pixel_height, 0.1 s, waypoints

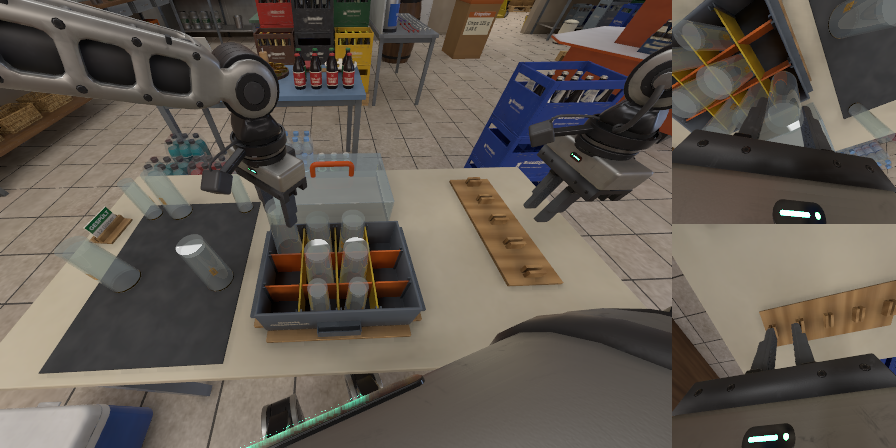R 359 288 274, 0 100 1, -4 -1 100, 22. L -101 298 274, 0 100 0, -79 0 61, 45. Base. Head -19 50. Camera 460, 0 77 64, 100 0 0

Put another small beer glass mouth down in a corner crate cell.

R538208172 L282224127500501500489 E501500
